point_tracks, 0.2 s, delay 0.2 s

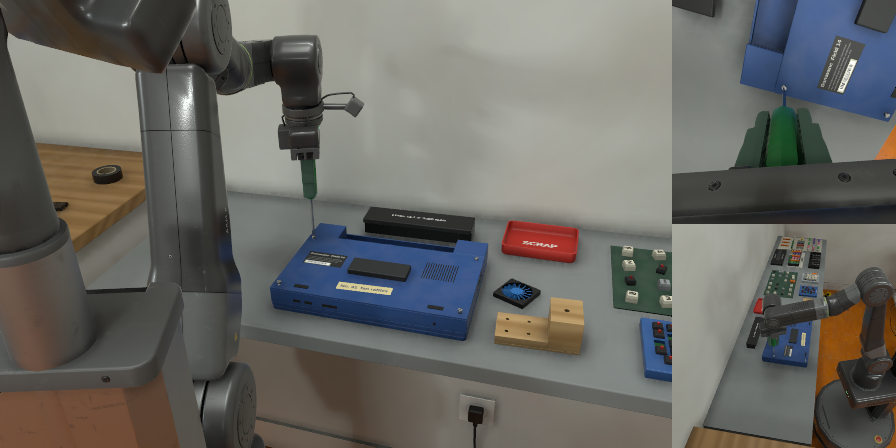R -47 -66 1123, 5 88 47, 1 47 -88, 24. Base. Camera 1438, -5 -88 -47
0: (303.2, 120.4, 1.066)
1: (308.9, 180.3, 1.142)
2: (308.2, 190.7, 1.104)
base: (0.000, 0.000, 0.000)

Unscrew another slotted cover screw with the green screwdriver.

0: (303.1, 121.0, 1.066)
1: (304.1, 184.7, 1.128)
2: (312.7, 187.2, 1.117)
